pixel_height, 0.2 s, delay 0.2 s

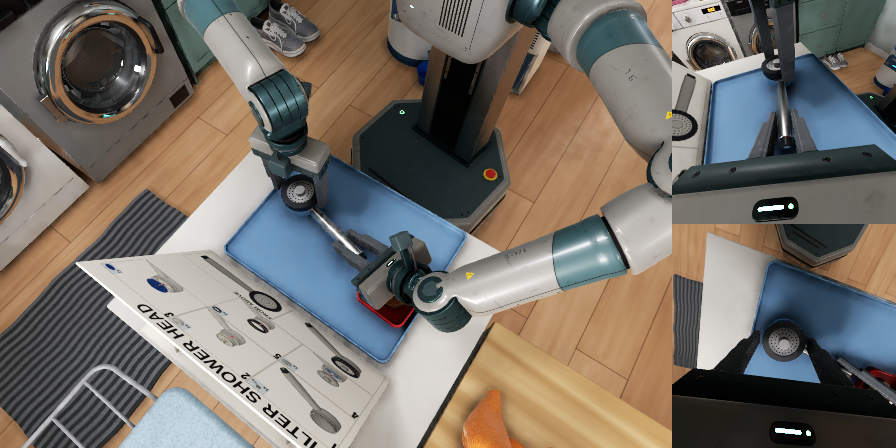R -103 757 432, 0 100 0, 90 0 -44, 88. L -14 780 331, -54 58 61, 75 0 66, 26. Base. Camera 806, -4 90 43, 100 4 0

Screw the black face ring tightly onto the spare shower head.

R299190049500499500452 L346241026500500500474
